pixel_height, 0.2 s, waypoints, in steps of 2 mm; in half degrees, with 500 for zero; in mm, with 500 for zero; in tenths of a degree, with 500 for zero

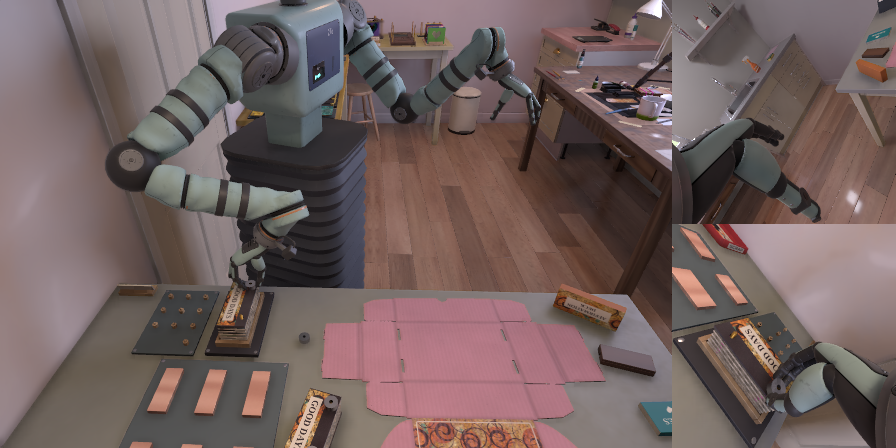R -204 620 681, 0 100 0, -99 0 -11, 17, tips 13 24 104, 20 53 105, 5 55 105. L 457 403 1061, 0 100 0, -92 0 40, 81, tips 13 10 103, 18 -89 104, 3 -90 105. Base. Camera 1519, -1 57 82, 100 3 0

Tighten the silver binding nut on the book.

R250283449500548500484t501515495i499494498m499494497 L512118558 B500500500
